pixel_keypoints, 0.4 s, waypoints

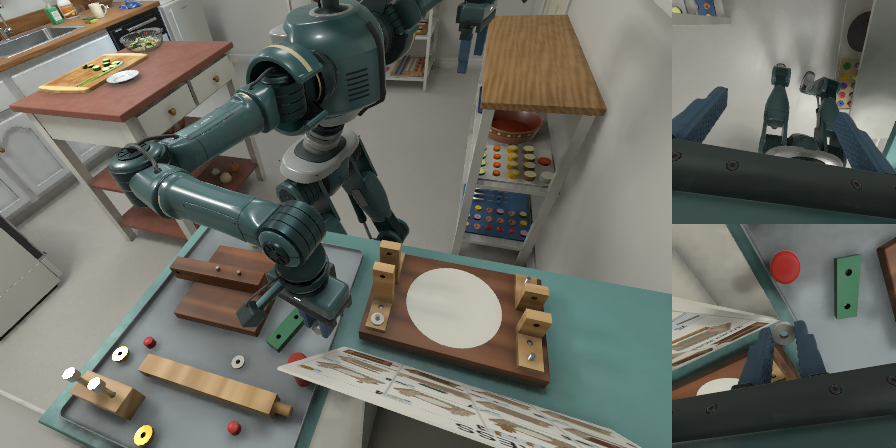R -28 158 536, 11 71 70, -82 -34 47, 23. L 326 -401 819, 10 70 70, -55 63 -55, 110. Base. Camera 613, -10 -70 -70

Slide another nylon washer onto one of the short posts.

R587563485587639497575630478 L643166500 B500500500
